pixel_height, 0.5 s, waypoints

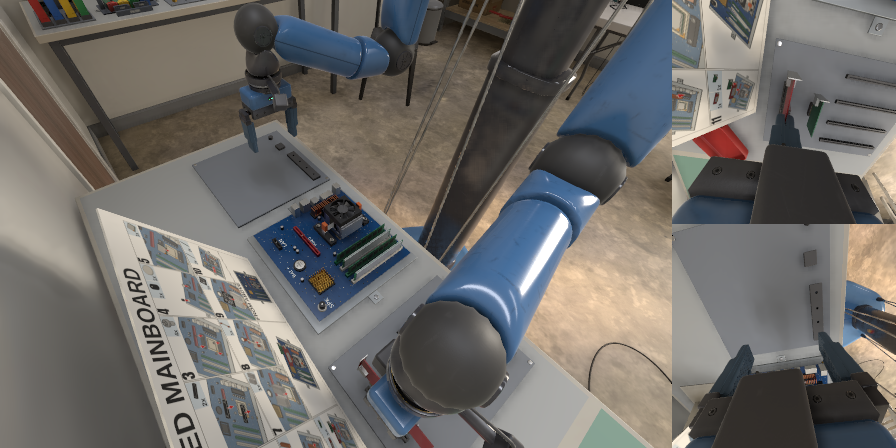R -135 430 594, 0 100 0, 79 0 62, 94. L 93 462 66, 0 100 0, 78 0 62, 1. Base. Camera 556, 2 78 62, 100 -3 0

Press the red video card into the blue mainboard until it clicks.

R272136126500499499500 L364330121501499500499 B500500500
